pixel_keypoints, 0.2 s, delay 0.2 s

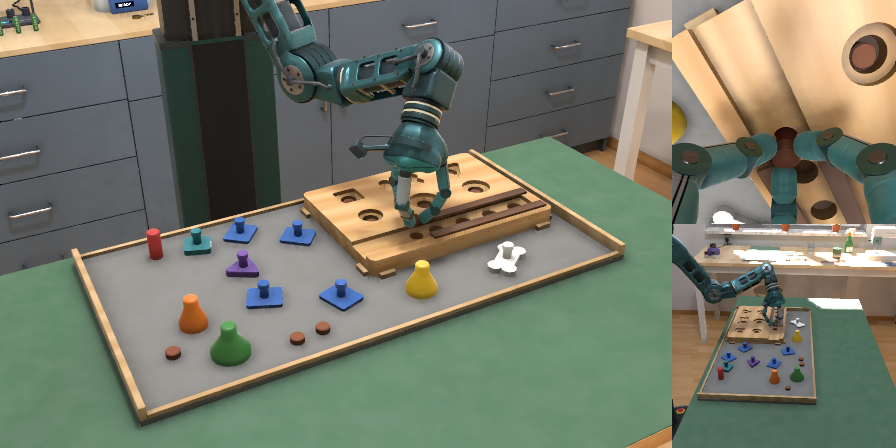R 126 -15 1265, 1 87 50, 47 -44 77, 15, tips 0 -15 152, 15 8 152, -14 8 152. Base. Camera 699, -2 -86 -50

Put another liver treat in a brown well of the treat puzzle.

R633366532626468535630460526t500509496i488493493m513492493 B500500500
